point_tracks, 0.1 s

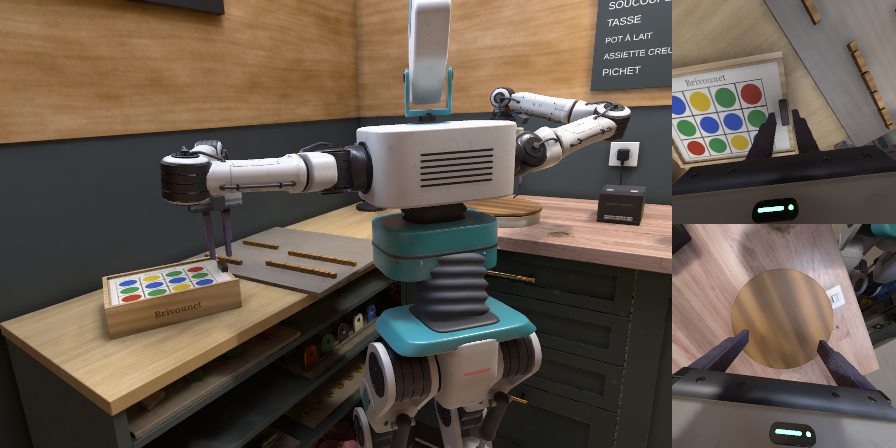R 524 -137 1416, 5 97 25, -97 11 -24, 128. L -301 76 1151, 5 97 24, 88 -16 45, 30. Base. Camera 457, -5 -97 -25
0: (500.0, 142.5, 1.386)
1: (518.4, 178.4, 1.433)
2: (477.9, 182.4, 1.398)
10: (214.5, 207.0, 1.122)
11: (229.2, 250.2, 1.162)
12: (210.1, 253.8, 1.140)
base: (0.000, 0.000, 0.000)

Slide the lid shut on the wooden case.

10: (212.6, 191.4, 1.112)
11: (227.6, 235.5, 1.153)
12: (208.3, 238.9, 1.130)
